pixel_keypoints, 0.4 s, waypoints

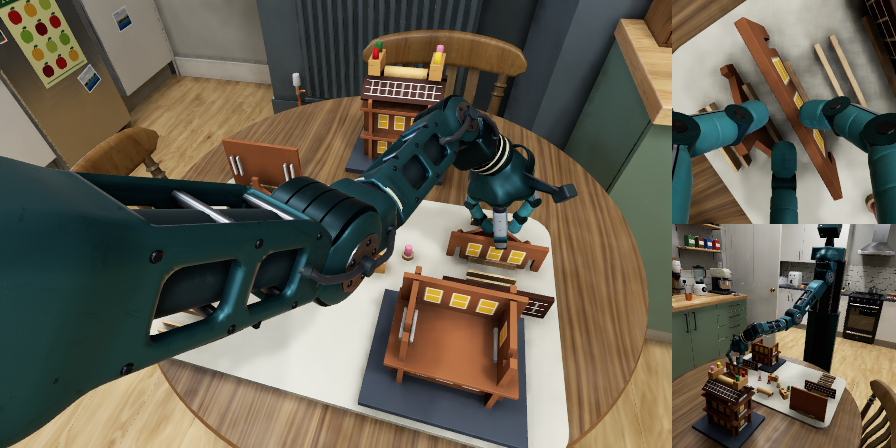R 274 11 647, 30 69 66, -93 37 4, 25, tips 0 -21 152, 18 10 152, -18 11 152. Base. Camera 588, -5 -67 -74

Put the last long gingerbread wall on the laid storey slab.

R657443529670516526649528525t500505500i496498500m504498500 B500500500
